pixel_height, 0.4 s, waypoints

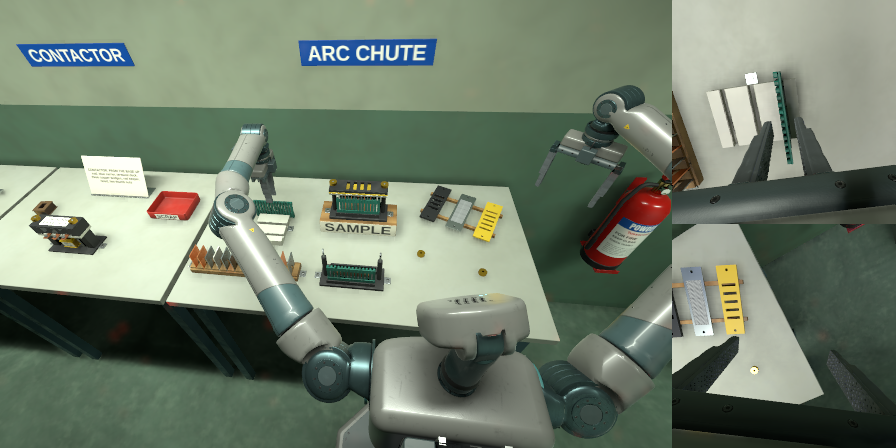R 612 646 696, 0 100 0, 73 0 -68, 128. L -288 807 909, 0 100 0, 14 0 99, 32. Base. Camera 923, -4 73 68, 100 6 0

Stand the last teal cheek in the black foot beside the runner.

R564190277 L272202081 B500500500
